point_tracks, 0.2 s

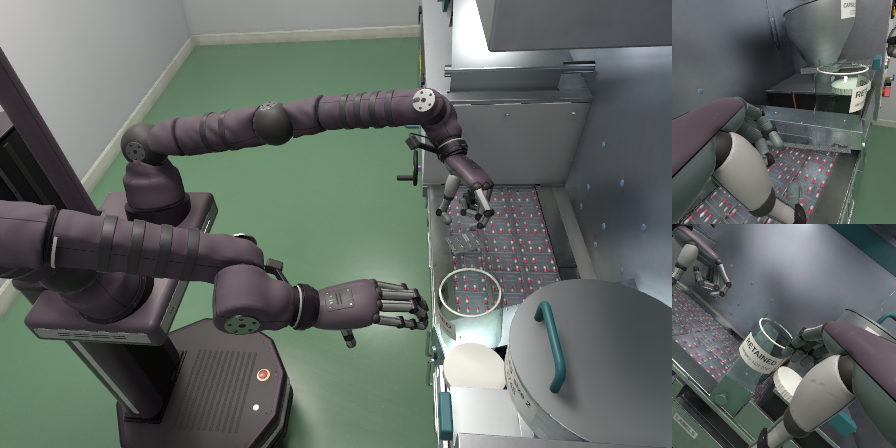R 76 164 777, 52 55 65, 83 -49 -26, 111, tips 15 -21 139, 21 105 141, 4 105 141, -13 105 136, -28 107 120. L 256 9 990, -8 97 23, -63 -23 75, 27, tips 15 -12 125, 15 -72 124, 7 -35 79, -9 -32 69, -22 -32 62. Camera 1822, -9 -71 -70
0: (344.3, 290.2, 0.699)
1: (348.1, 341.3, 0.794)
2: (417.4, 306.3, 0.760)
3: (0.015, -0.021, 0.139)
4: (0.021, 0.105, 0.141)
5: (0.004, 0.105, 0.141)
6: (-0.013, 0.105, 0.136)
7: (-0.028, 0.107, 0.120)
10: (467.0, 169.5, 0.962)
11: (449.6, 224.6, 1.007)
12: (468.1, 230.0, 0.972)
13: (0.015, -0.012, 0.125)
14: (0.015, -0.072, 0.124)
15: (0.007, -0.035, 0.079)
16: (-0.009, -0.032, 0.069)
17: (-0.022, -0.032, 0.062)

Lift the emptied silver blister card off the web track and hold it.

0: (331.6, 274.1, 0.752)
1: (348.5, 320.3, 0.848)
2: (407.0, 281.0, 0.802)
6: (-0.012, 0.106, 0.136)
10: (465.1, 168.0, 0.971)
11: (450.2, 219.6, 1.033)
12: (468.2, 227.0, 0.994)
13: (0.015, -0.009, 0.124)
14: (0.015, -0.075, 0.124)
15: (0.007, -0.035, 0.080)
16: (-0.009, -0.032, 0.070)
17: (-0.022, -0.032, 0.063)
